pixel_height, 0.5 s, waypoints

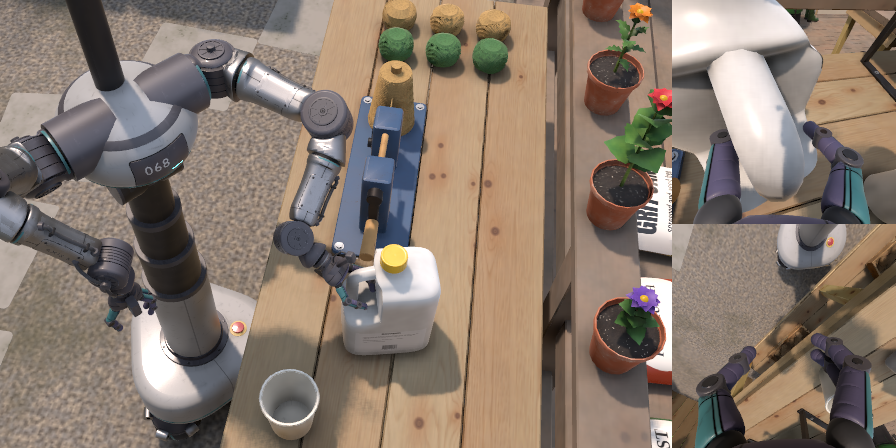R -329 1171 607, 0 100 0, 77 0 64, 45, tips 0 -29 96, 8 27 97, -8 27 97. L 70 1213 675, 77 54 -35, -42 -1 -91, 28, tips 0 22 97, 8 -11 93, -8 -23 96. Camera 1385, 1 83 56, 100 -1 0

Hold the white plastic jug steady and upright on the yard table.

R133316215500500500506t500498500i500503500m500503500 L368293172500500500552t500517500i500445492m500482501
